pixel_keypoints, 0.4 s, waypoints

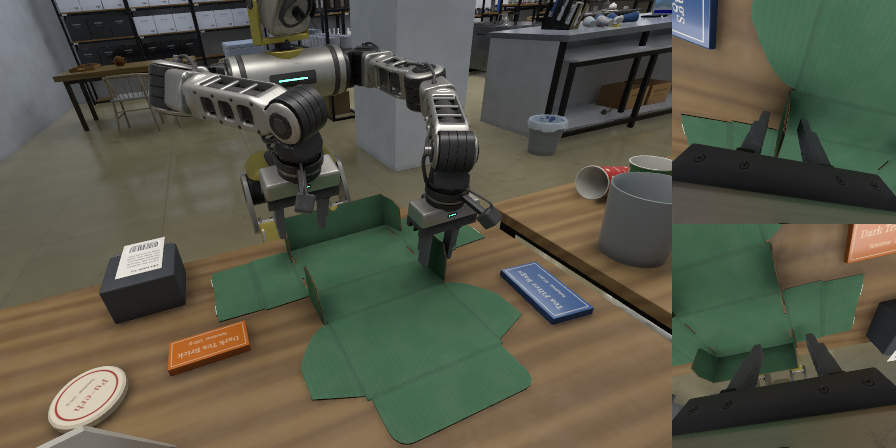R -58 2 611, -4 67 74, -93 25 -28, 60. L 185 57 671, 3 80 60, -93 25 -29, 40. Base. Camera 448, -8 -86 -51

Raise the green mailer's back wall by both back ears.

R463418501482494495448507505 L606464501593547508602542491 B500500500
